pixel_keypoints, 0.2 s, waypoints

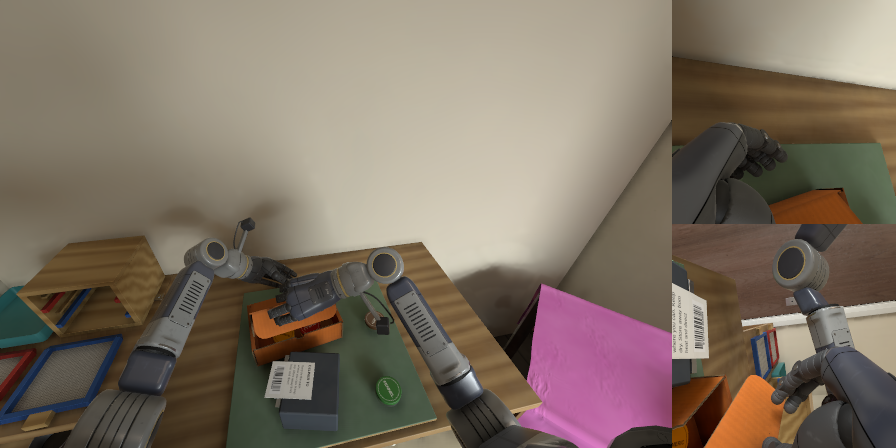R -104 186 566, -59 36 72, -72 16 -67, 29, tips 14 26 124, 24 70 126, 6 69 126, -10 40 66, -21 39 59. L -120 154 722, 84 50 19, 18 6 -98, 80, tips 14 1 124, 21 -94 126, 4 -94 125, -12 -94 122, -27 -95 107. Base. Camera 644, 0 -83 -56

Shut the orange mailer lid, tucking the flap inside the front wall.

R483623516462629513441645504t503498501m500500500r500500500l500500500 L416551501456591495455574506t500500500i499499500m500500500r500500500l500499500 B500500500
